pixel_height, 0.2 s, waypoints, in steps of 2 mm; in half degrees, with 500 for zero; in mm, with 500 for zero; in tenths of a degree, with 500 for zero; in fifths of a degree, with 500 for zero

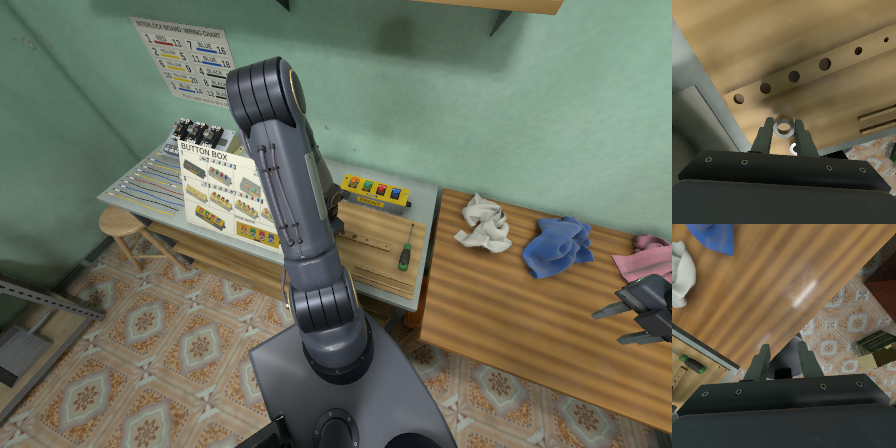R 535 496 103, 0 100 0, 44 0 -90, 39. L -30 700 430, 0 100 0, 69 0 -73, 29. Base. Head 60 55. Camera 1532, 0 82 57, 100 0 0

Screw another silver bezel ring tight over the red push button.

R613325518 L327226442500493500471 B500500500
